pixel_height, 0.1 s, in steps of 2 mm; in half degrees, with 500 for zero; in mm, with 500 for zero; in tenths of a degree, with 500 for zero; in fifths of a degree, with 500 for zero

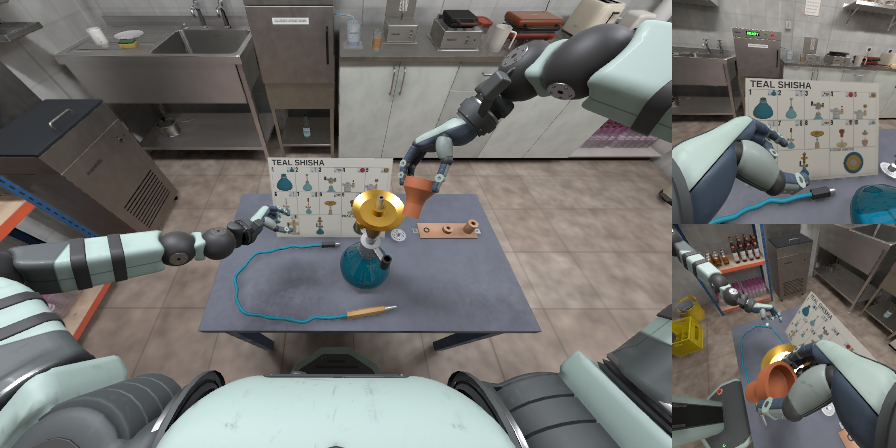R 150 290 294, -25 70 -67, -64 40 66, 49, tips 12 7 105, 17 69 105, 3 70 105, -11 65 102. L -137 520 372, 77 61 19, 25 -1 -97, 28, tips 12 -11 104, 12 -67 106, 5 -37 62, -8 -34 55. Base. Head 0 55. Camera 1459, 0 82 57, 100 0 0

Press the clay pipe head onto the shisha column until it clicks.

R415178587511485503485t503546484i499472493m501484496r500494499 L287220470500500500499t500500500i500499500m500500499r500500500 B500500500
